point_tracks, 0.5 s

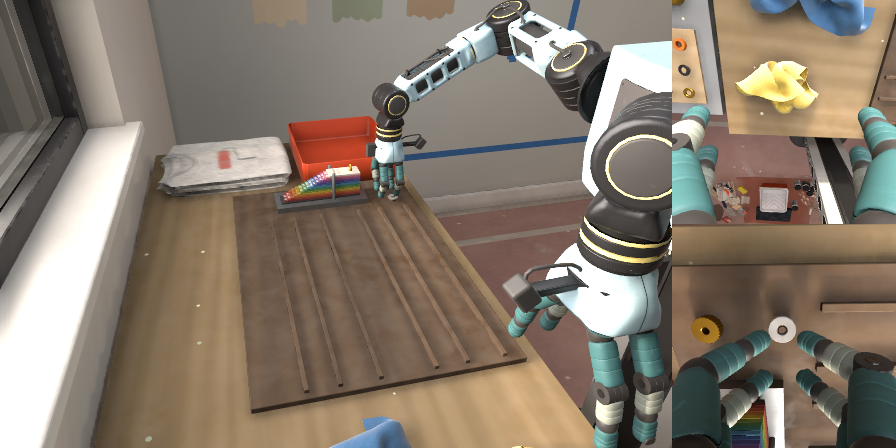R 125 -89 1225, 1 84 54, 21 52 -83, 20, tips 19 -18 131, 19 18 131, -19 18 131, -19 -18 131. L 220 136 457, 1 84 54, -25 -52 82, 112, tips 19 66 131, 19 -66 131, -19 -66 131, -19 66 131. Base. Camera 1434, -1 -84 -54
0: (387.6, 141.9, 1.161)
1: (383.2, 183.4, 1.242)
2: (387.9, 190.9, 1.209)
3: (0.019, -0.018, 0.131)
4: (0.019, 0.018, 0.131)
5: (-0.019, 0.018, 0.131)
6: (-0.019, -0.018, 0.131)
10: (610.5, 266.6, 0.393)
11: (532.4, 321.6, 0.511)
12: (625.2, 431.8, 0.403)
13: (0.019, 0.066, 0.131)
14: (0.019, -0.066, 0.131)
15: (-0.019, -0.066, 0.131)
16: (-0.019, 0.066, 0.131)
base: (0.000, 0.000, 0.000)

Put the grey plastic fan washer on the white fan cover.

0: (387.7, 147.1, 1.169)
1: (383.3, 188.1, 1.250)
2: (388.1, 195.7, 1.217)
3: (0.018, -0.018, 0.131)
4: (0.019, 0.019, 0.131)
10: (610.5, 266.7, 0.393)
11: (532.3, 321.6, 0.511)
12: (625.0, 431.9, 0.403)
